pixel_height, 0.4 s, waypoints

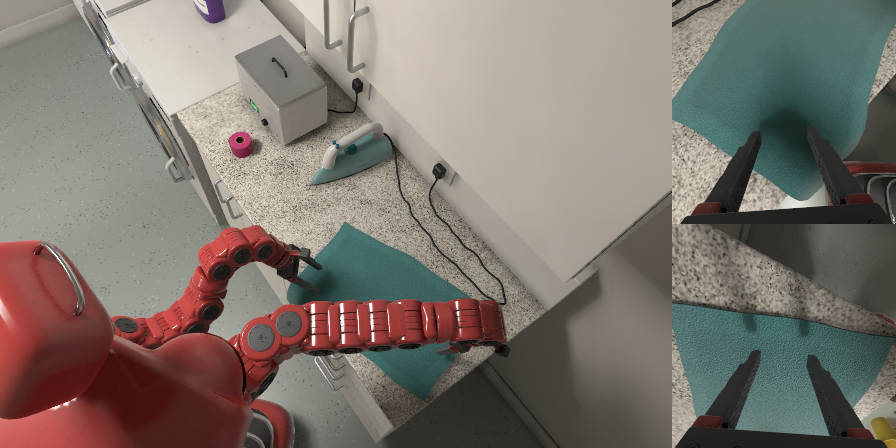R 291 1246 330, -17 98 12, -57 0 -82, 58. L -49 1247 502, 57 82 -5, -9 0 -100, 58. Camera 1290, 0 88 47, 100 0 0

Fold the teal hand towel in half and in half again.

R451337045495502494500 L322262042503556510500
